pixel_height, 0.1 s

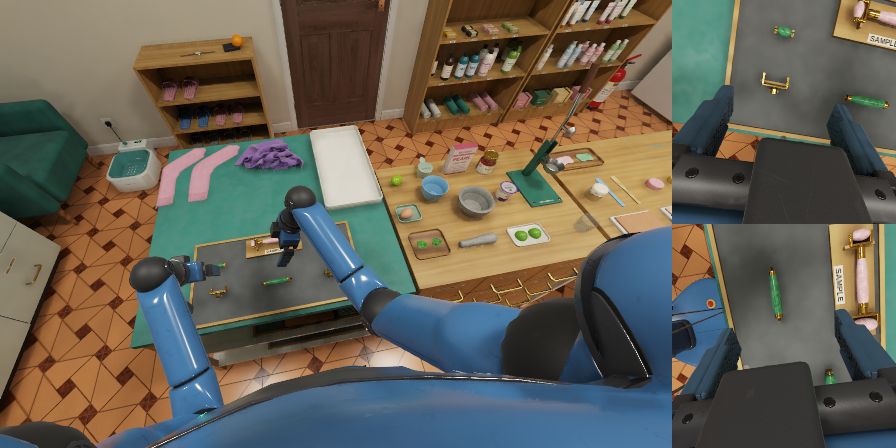R -169 729 396, -37 93 -8, -22 0 98, 94. L -392 725 309, -9 92 39, 98 0 21, 94. Base. Camera 939, 0 83 55, 100 0 0

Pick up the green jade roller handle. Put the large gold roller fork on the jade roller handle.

R281251187 L200276193 B500500500
